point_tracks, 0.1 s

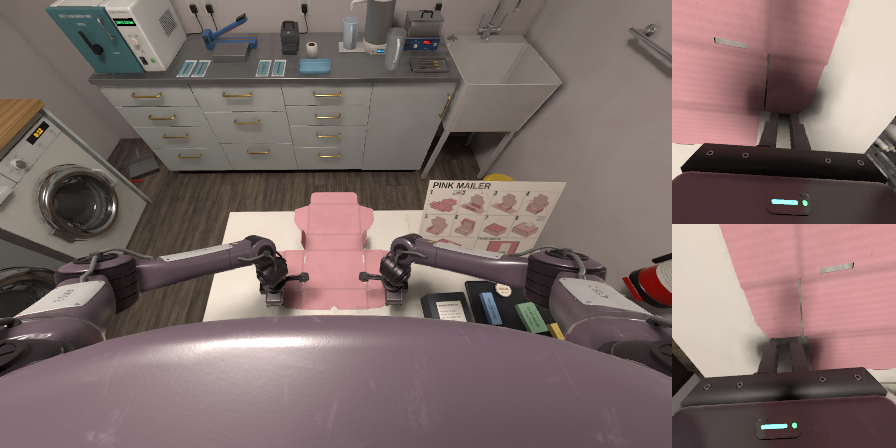R 185 246 810, 13 59 80, 7 -81 58, 16. L -197 249 808, -13 59 80, 9 81 -58, 16. Base. Head 0 60. Camera 839, 0 -50 -87
0: (391.9, 281.8, 0.714)
1: (390.0, 300.9, 0.799)
2: (389.3, 290.5, 0.820)
10: (273.9, 282.9, 0.712)
11: (276.5, 301.9, 0.798)
12: (277.0, 291.4, 0.818)
base: (0.000, 0.000, 0.000)
head: (0.001, 1.046)

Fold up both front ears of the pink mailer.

0: (389.9, 277.2, 0.719)
1: (388.2, 299.8, 0.797)
2: (387.1, 289.8, 0.820)
10: (276.0, 278.3, 0.718)
11: (278.4, 300.8, 0.795)
12: (279.4, 290.7, 0.819)
